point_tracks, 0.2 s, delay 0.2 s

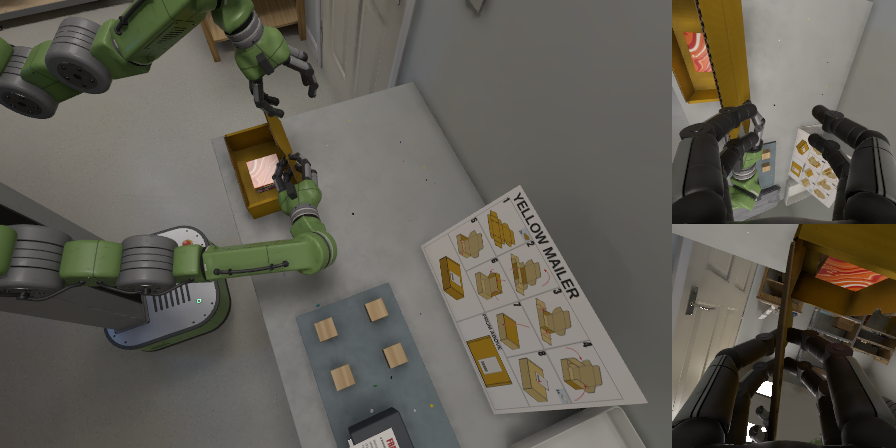R -104 -141 824, -24 -78 58, -89 41 19, 0, tips 18 -5 145, 18 8 147, -18 4 145, -18 -8 146. L -89 -259 700, 36 34 87, 86 -47 -18, 58, tips 18 37 146, 18 -37 146, -18 -37 147, -18 37 147. Base. Camera 885, 3 -37 -93
0: (300.1, 201.0, 0.754)
1: (294.7, 161.7, 0.822)
2: (287.4, 165.5, 0.826)
3: (0.018, -0.005, 0.145)
4: (0.018, 0.008, 0.147)
5: (-0.018, 0.004, 0.145)
6: (-0.018, -0.008, 0.146)
10: (258.0, 48.6, 0.596)
11: (307.6, 84.4, 0.693)
12: (275.0, 105.2, 0.707)
13: (0.018, 0.037, 0.146)
14: (0.018, -0.037, 0.146)
15: (-0.018, -0.037, 0.147)
16: (-0.018, 0.037, 0.147)
base: (0.000, 0.000, 0.000)

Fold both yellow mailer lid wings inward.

0: (299.7, 202.5, 0.758)
1: (295.0, 162.8, 0.825)
2: (288.0, 166.8, 0.830)
3: (0.018, 0.022, 0.128)
4: (0.018, -0.032, 0.117)
5: (-0.018, -0.031, 0.119)
6: (-0.018, 0.031, 0.118)
10: (258.4, 57.3, 0.621)
11: (305.3, 91.2, 0.719)
12: (273.4, 110.9, 0.732)
15: (-0.018, -0.037, 0.146)
